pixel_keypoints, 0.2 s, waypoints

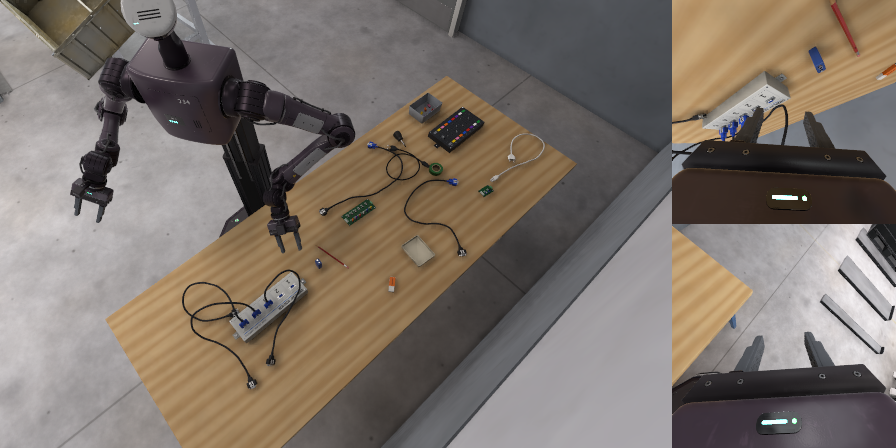R -844 -30 1342, -43 78 46, -90 -34 -26, 58. L -171 92 1503, 25 90 35, 96 -17 -23, 58. Base. Camera 1505, -2 -48 -88

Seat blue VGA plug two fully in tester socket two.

R258443501264491501240479501 L444492500463532500444537500 B497509505
